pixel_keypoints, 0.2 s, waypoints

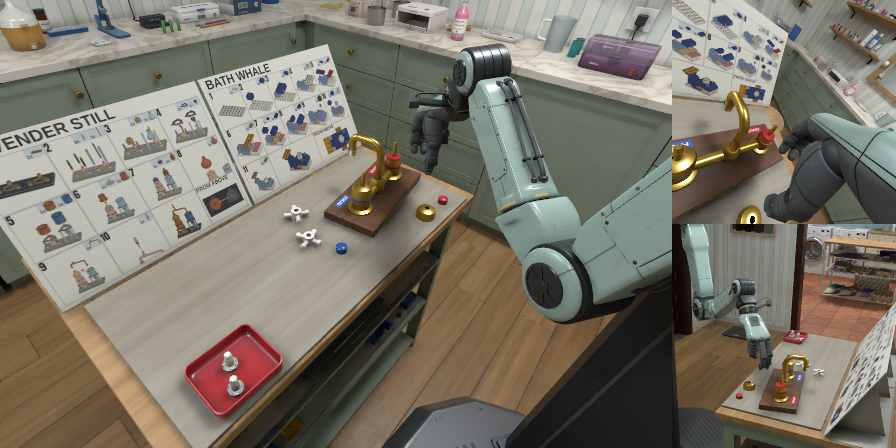R 196 -151 829, -4 75 65, -4 -66 75, 66, tips 19 14 148, 31 99 150, 8 98 150, -13 48 80. Base. Camera 561, 4 -76 -65

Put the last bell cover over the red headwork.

R605355496598447491589413499t500500500i500499500m500500500r500501499 B500500500
